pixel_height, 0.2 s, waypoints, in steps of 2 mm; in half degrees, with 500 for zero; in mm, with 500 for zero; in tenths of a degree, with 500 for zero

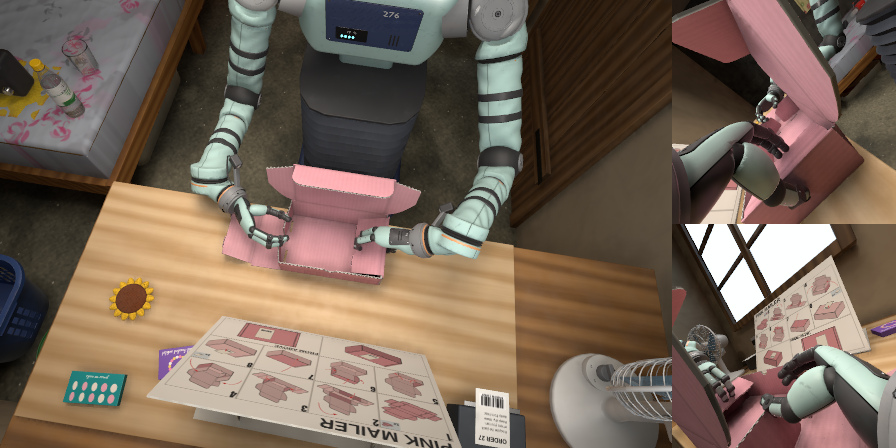R -69 777 317, 97 20 -10, -6 -17 -98, 29, tips 20 22 103, 17 65 105, 6 62 105. L 121 789 283, -22 97 2, 96 23 -15, 49, tips 13 -9 104, 18 -70 105, 3 -71 105. Base. Camera 1600, 4 92 39, 100 -5 0

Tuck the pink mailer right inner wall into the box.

R285228408502500500509t493492501i500500500m497503501 L372248399498500483499t500500500m500501500 B500500500
